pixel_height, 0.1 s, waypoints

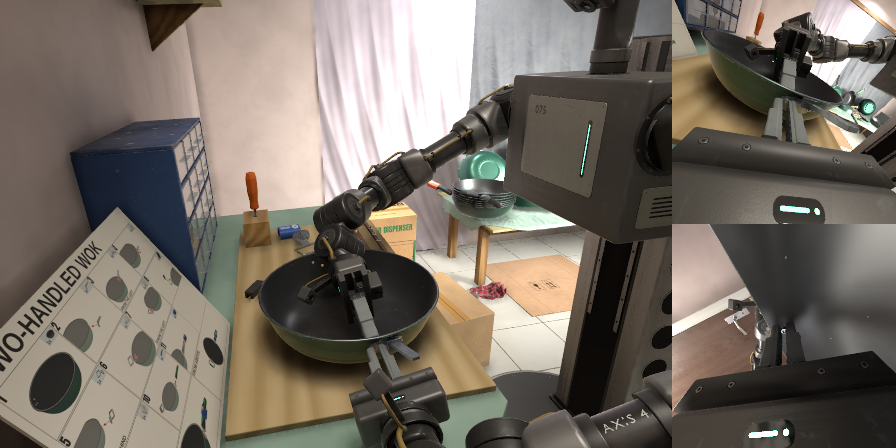R 35 388 520, 21 29 -93, 11 94 31, 8. L 43 401 490, -16 -1 99, 96 -21 16, 7. Base. Camera 475, -2 36 93, 100 5 0

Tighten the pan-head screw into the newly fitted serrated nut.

R371335088500499502493 L377354075494493525493 B500500500
